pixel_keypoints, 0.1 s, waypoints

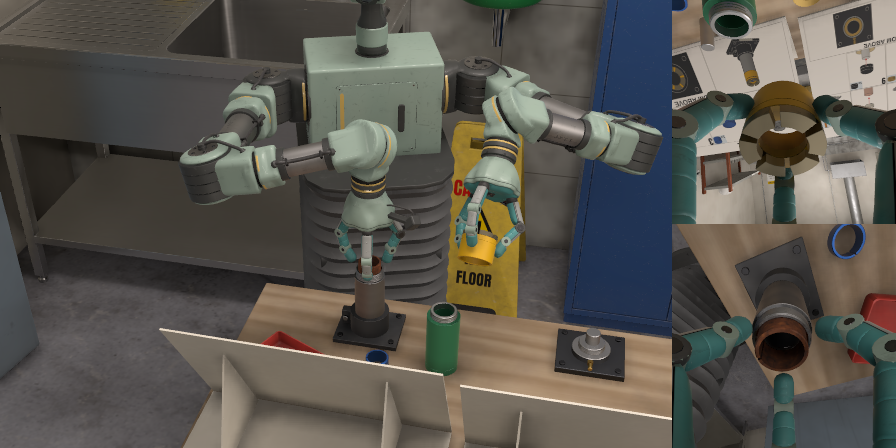R 59 67 1690, 2 83 55, -91 25 -34, 55, tips 0 -36 147, 31 17 147, -31 18 146. L 238 34 1567, -25 94 -22, 97 26 2, 51, tips 0 32 145, 29 -17 146, -30 -17 146. Camera 1151, -2 -83 -55

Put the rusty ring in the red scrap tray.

R531470500548547499516561501t500505500i494497500m506497500 L656428499657535500624522500t500480492i471514487m529515486
